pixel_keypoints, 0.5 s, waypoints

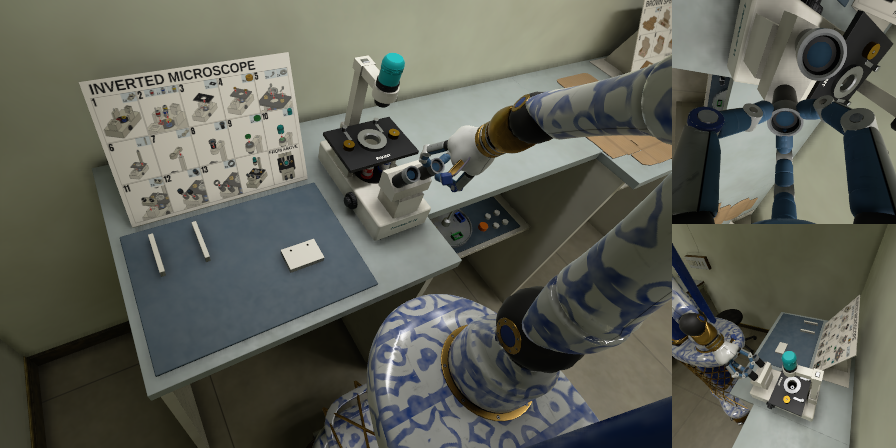R 207 -117 827, -35 15 92, -24 -97 7, 25, tips 0 -19 144, 18 11 144, -18 11 144. Base. Camera 754, 14 -61 -78

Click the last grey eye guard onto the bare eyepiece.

R642382488604425490599398490t500531480i462477467m539476467 B500500500
